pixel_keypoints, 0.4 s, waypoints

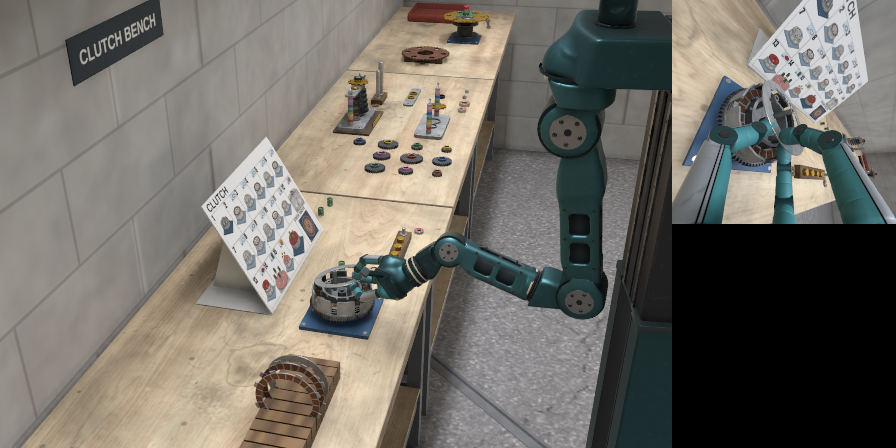R 49 118 1750, -65 5 76, 46 -77 44, 13, tips 0 -20 153, 2 1 146, -18 10 153. Base. Camera 1905, -2 -88 -47

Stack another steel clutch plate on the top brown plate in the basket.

R561593507518603506526582507t500502499i489493491m501499500 B500500500
